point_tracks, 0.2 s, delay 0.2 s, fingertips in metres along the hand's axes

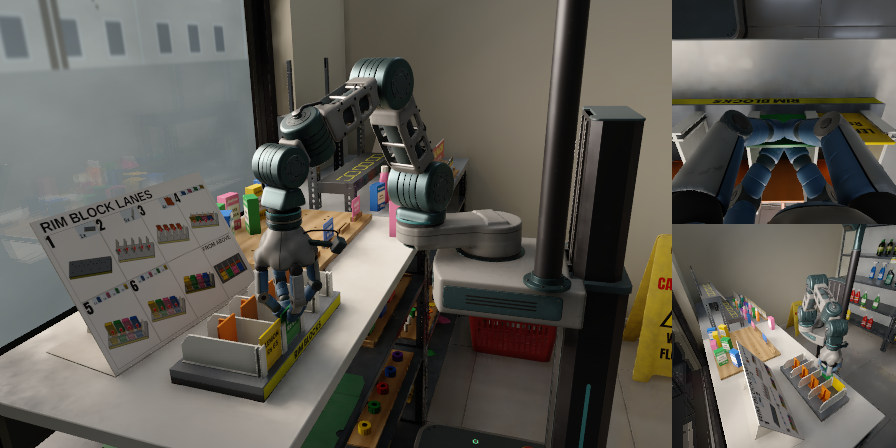R -82 154 934, 3 95 31, -91 15 -39, 3, tips 0 -11 155, 11 0 156, 0 11 157, -11 0 157. Base. Camera 1395, -4 -95 -31
0: (284.9, 246.3, 0.897)
1: (294.9, 308.3, 0.939)
2: (282.7, 311.1, 0.930)
3 thumb: (0.000, -0.011, 0.155)
4 index: (0.011, 0.000, 0.156)
5 middle: (0.000, 0.011, 0.157)
6 ring: (-0.011, 0.000, 0.157)
base: (0.000, 0.000, 0.000)

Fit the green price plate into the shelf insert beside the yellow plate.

0: (285.0, 248.3, 0.898)
1: (294.2, 310.4, 0.939)
2: (283.6, 312.8, 0.932)
3 thumb: (0.000, 0.001, 0.148)
4 index: (-0.010, 0.001, 0.142)
5 middle: (0.000, -0.011, 0.143)
6 ring: (0.010, 0.001, 0.143)
